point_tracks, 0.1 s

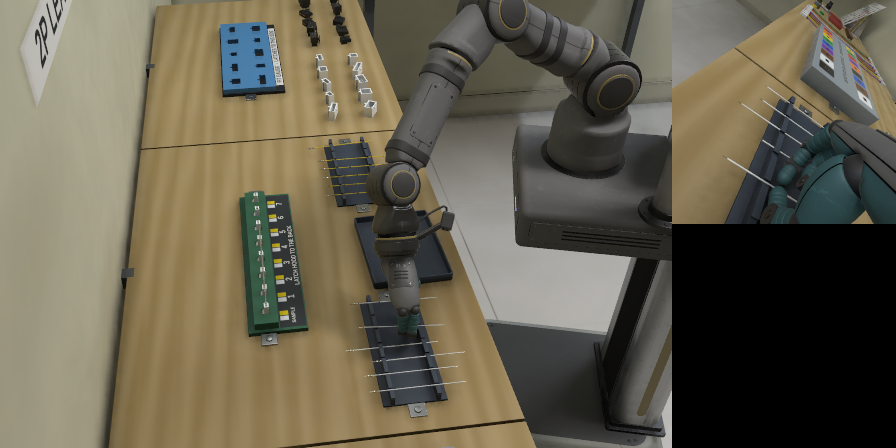R 111 155 1132, 12 76 63, -6 64 -76, 0, tips 14 30 90, 15 47 92, 6 37 59. Base. Camera 1647, 0 -78 -63
0: (404.7, 268.9, 1.056)
1: (409.8, 322.5, 1.140)
2: (410.1, 332.6, 1.125)
3: (0.014, 0.030, 0.090)
4: (0.015, 0.047, 0.092)
5: (0.006, 0.037, 0.059)
base: (0.000, 0.000, 0.000)

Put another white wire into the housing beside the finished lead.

0: (404.9, 264.9, 1.052)
1: (410.0, 317.6, 1.138)
2: (410.3, 330.8, 1.118)
3: (0.014, 0.026, 0.091)
4: (0.015, 0.052, 0.092)
5: (0.006, 0.037, 0.061)
